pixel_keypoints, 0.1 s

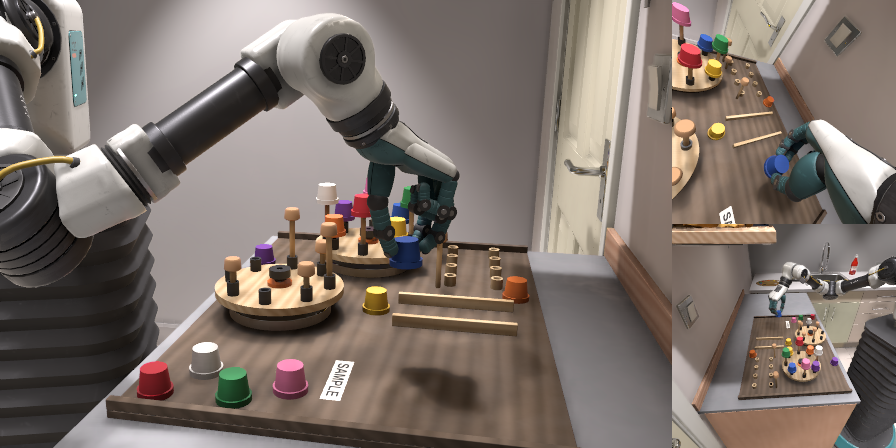R 77 19 724, 0 96 26, 88 -13 46, 24, tips 15 27 124, 24 66 125, 6 65 125, -10 42 58, -22 41 53. Base. Camera 350, 0 -96 -26

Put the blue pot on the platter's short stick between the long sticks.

R547325548536488550555481544t500506499i499496499m500498499r500500500l500500501 B500500500
